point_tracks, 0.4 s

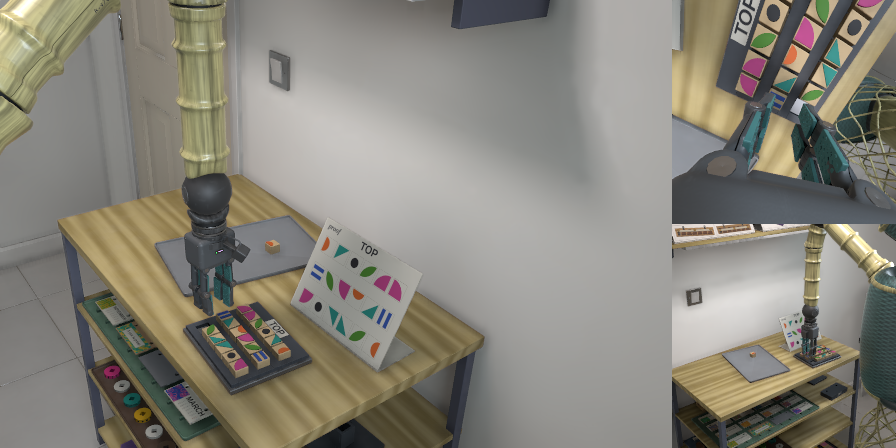R -238 144 1290, -4 88 47, -71 31 -63, 34. Base. Camera 825, 4 -88 -47
0: (209.2, 243.5, 1.233)
1: (223.9, 291.7, 1.307)
2: (200.8, 302.2, 1.273)
base: (0.000, 0.000, 0.000)

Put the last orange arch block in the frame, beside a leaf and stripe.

0: (229.5, 220.8, 1.311)
1: (238.0, 265.6, 1.391)
2: (225.2, 278.6, 1.346)
